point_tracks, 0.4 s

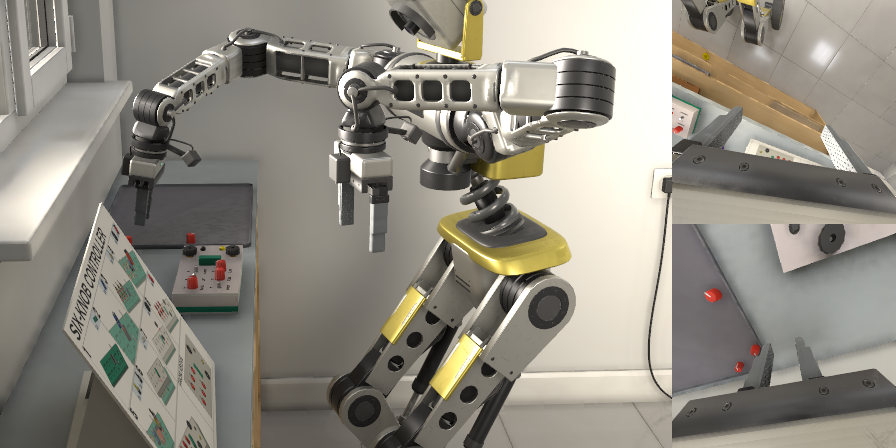R -365 -16 1912, -17 93 32, -2 32 -95, 31. L 36 8 1458, -1 94 33, 34 31 -89, 110. Base. Camera 710, 1 -94 -33
0: (148.1, 153.7, 1.873)
1: (144.0, 210.1, 1.936)
2: (138.6, 218.7, 1.888)
10: (361.9, 147.8, 1.418)
11: (377.6, 243.6, 1.400)
12: (344.4, 214.8, 1.515)
base: (0.000, 0.000, 0.000)

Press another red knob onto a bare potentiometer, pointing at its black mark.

0: (137.1, 157.7, 1.944)
1: (131.7, 211.2, 2.009)
2: (124.7, 219.6, 1.961)
10: (361.9, 147.6, 1.418)
11: (377.6, 243.4, 1.400)
12: (344.4, 214.7, 1.515)
